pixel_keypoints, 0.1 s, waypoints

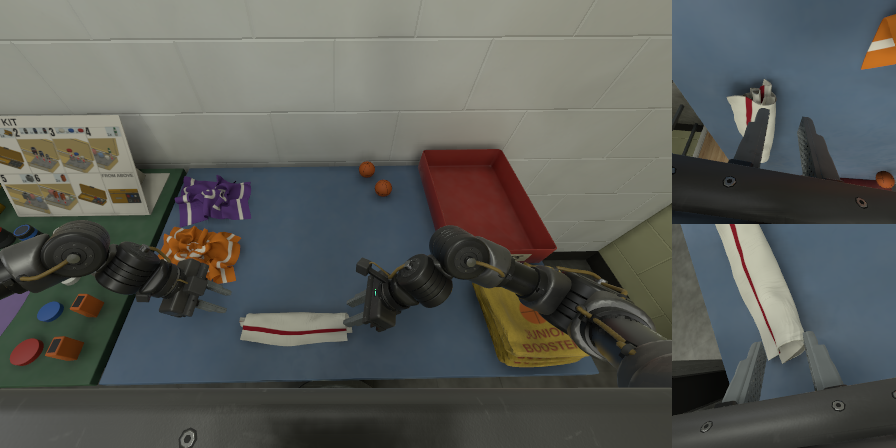R 35 202 628, -60 48 64, 19 -69 70, 39. L -266 180 643, 52 48 71, 8 -85 52, 30. Base. Head 0 54. Camera 1510, 0 -58 -81

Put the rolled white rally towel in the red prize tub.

R546605497507651494511611501 L341579504390589508380625509 B500500500 E500500
